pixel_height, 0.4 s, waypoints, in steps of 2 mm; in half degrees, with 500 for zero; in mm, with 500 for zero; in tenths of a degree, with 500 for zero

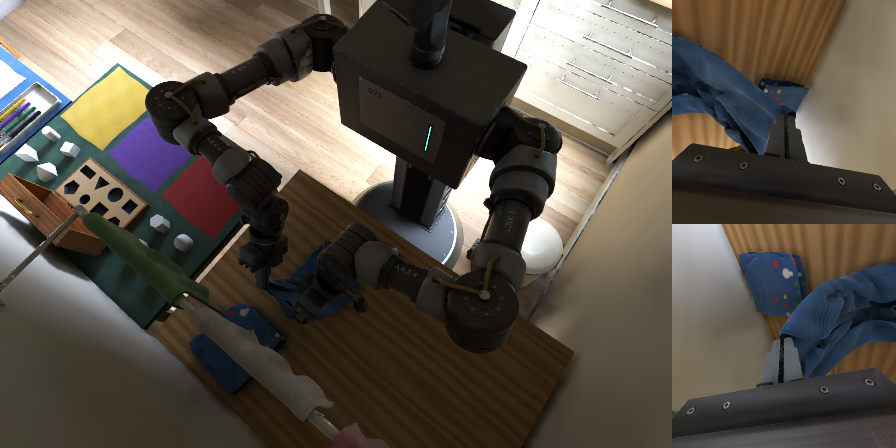R -250 933 230, -20 80 -57, 55 57 61, 3. L -149 932 152, -50 80 -34, -45 -57 -69, 2. Base. Camera 1949, -7 93 37, 100 8 0

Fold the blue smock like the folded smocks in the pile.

R270282494499499499497 L310313494501500501498 B500500500
